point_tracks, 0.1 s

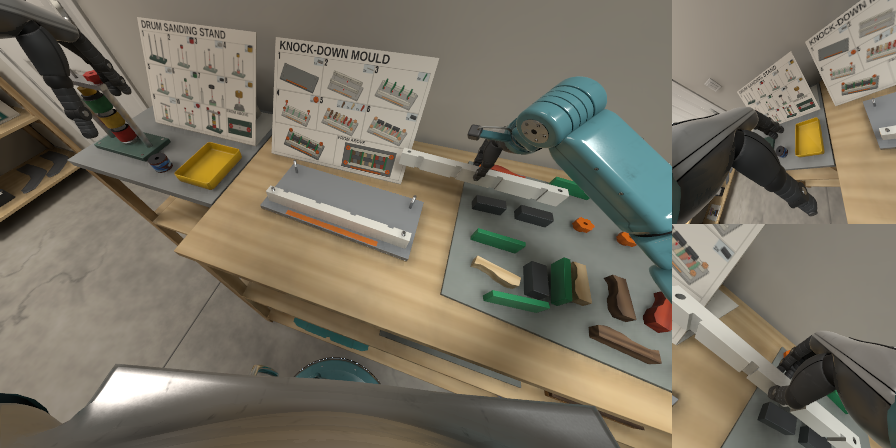R 337 -126 529, 0 56 83, 42 -75 51, 18, tips 15 30 125, 21 62 126, 4 64 125. L -337 -173 327, 0 57 82, 18 81 -56, 96, tips 15 12 123, 21 -106 124, 4 -106 125. Base. Camera 1292, 0 -57 -82
0: (510.5, 122.1, 0.430)
1: (476.8, 174.7, 0.519)
2: (478.2, 164.7, 0.539)
3: (0.015, 0.030, 0.125)
4: (0.021, 0.062, 0.126)
5: (0.004, 0.064, 0.125)
10: (3.5, -14.0, 0.228)
11: (86.3, 127.1, 0.294)
12: (118.1, 85.8, 0.359)
13: (0.015, 0.012, 0.123)
14: (0.021, -0.106, 0.124)
15: (0.004, -0.106, 0.125)
base: (0.000, 0.000, 0.000)

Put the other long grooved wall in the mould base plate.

0: (477.1, 120.1, 0.432)
1: (449.8, 170.9, 0.525)
2: (451.2, 164.8, 0.537)
3: (0.016, 0.043, 0.121)
4: (0.020, 0.053, 0.123)
5: (0.004, 0.061, 0.124)
10: (2.9, -14.0, 0.228)
11: (86.0, 127.2, 0.294)
12: (117.9, 85.8, 0.359)
